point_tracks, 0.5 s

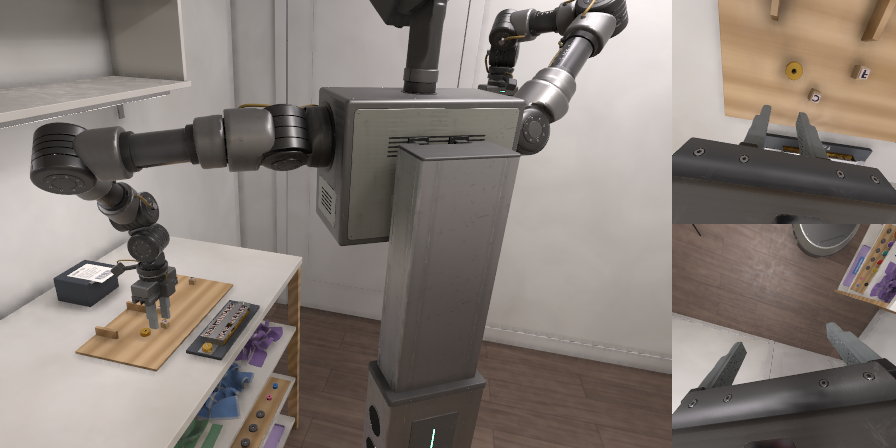R 471 -295 1381, -4 92 39, -95 8 -29, 110. L -434 233 1120, -3 92 39, 28 -37 89, 35. Base. Camera 742, 4 -92 -39
0: (497.5, 84.5, 1.333)
1: (508.3, 125.2, 1.399)
2: (471.6, 125.9, 1.362)
10: (152.8, 275.0, 1.073)
11: (165.7, 311.6, 1.145)
12: (151.7, 324.0, 1.096)
base: (0.000, 0.000, 0.000)

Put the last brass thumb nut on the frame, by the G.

0: (497.6, 84.5, 1.334)
1: (508.4, 125.3, 1.399)
2: (471.7, 126.0, 1.362)
10: (136.0, 277.7, 1.096)
11: (152.2, 314.8, 1.162)
12: (131.7, 324.4, 1.122)
